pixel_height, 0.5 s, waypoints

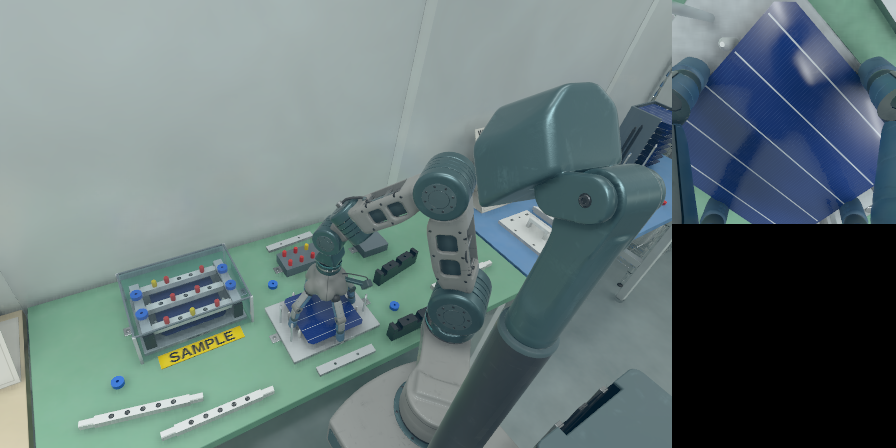R 53 882 702, 0 100 0, -86 0 -50, 155, tips 0 -87 159, 87 0 159, 0 87 159, -87 0 159. Base. Camera 921, 6 64 76, 100 -10 0

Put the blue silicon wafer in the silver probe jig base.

R322308042500500500506t500495500i505500500m500505500r495500500 B500500500
